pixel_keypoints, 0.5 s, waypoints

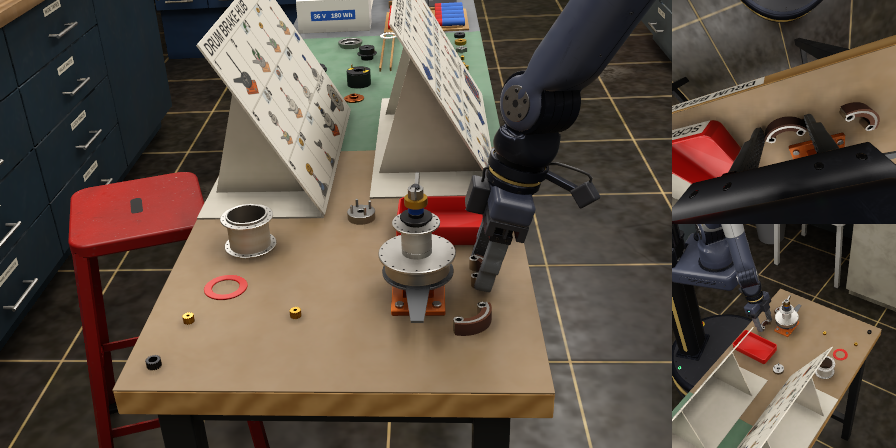R 184 53 1033, -20 85 50, -9 49 -87, 59. Camera 573, -7 -87 -48

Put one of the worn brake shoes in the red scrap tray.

R672392487641500484645542492
